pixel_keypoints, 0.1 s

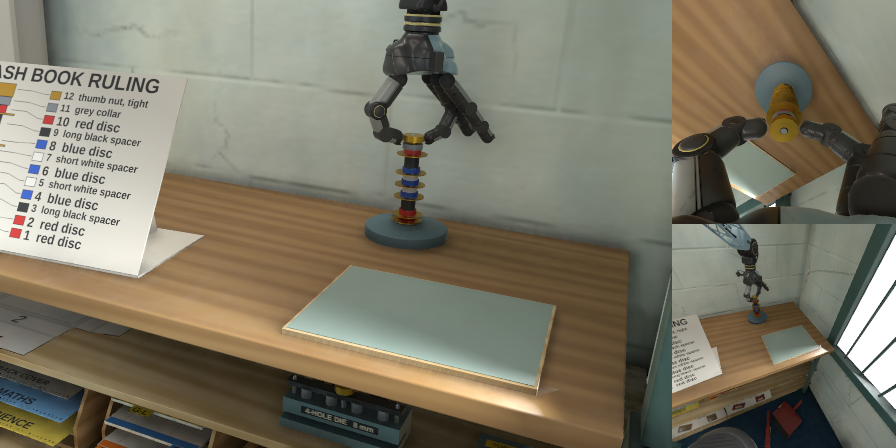R 129 -138 1117, -4 95 32, 93 -8 35, 40, tips 0 -33 157, 30 124 157, 0 31 160, -30 125 157. Base. Camera 385, 5 -95 -32

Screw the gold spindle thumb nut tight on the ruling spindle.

R581267501562377501587375501t500506501i500500500m500495500r500499500 B500500500
